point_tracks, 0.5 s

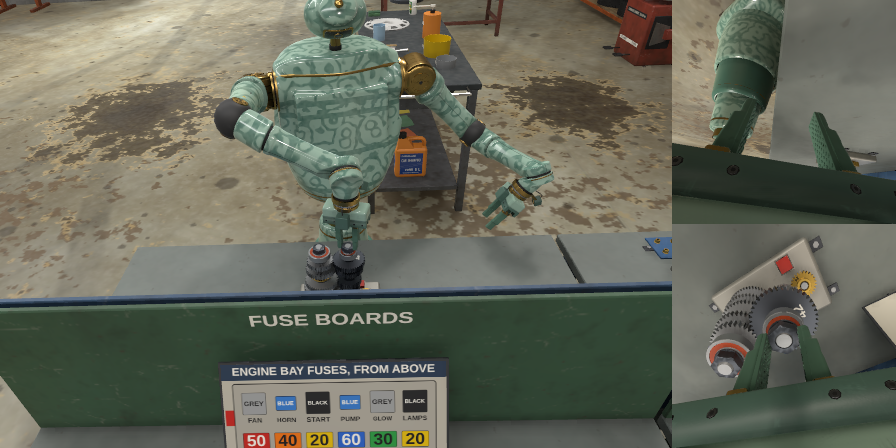R 31 51 1242, 5 80 60, 96 14 -26, 29. L 491 -15 1541, -54 64 54, -9 59 -80, 57. Base. Camera 1018, -5 -80 -60
0: (345.2, 204.4, 1.171)
1: (337.8, 241.2, 1.249)
2: (356.1, 244.0, 1.236)
10: (515.4, 193.0, 1.476)
11: (489.7, 225.5, 1.510)
12: (485.8, 211.4, 1.571)
base: (0.000, 0.000, 0.000)

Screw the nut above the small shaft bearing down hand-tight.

0: (345.2, 204.9, 1.172)
1: (345.2, 240.7, 1.251)
2: (348.5, 245.1, 1.236)
10: (515.4, 193.1, 1.475)
11: (489.7, 225.6, 1.510)
12: (485.8, 211.5, 1.571)
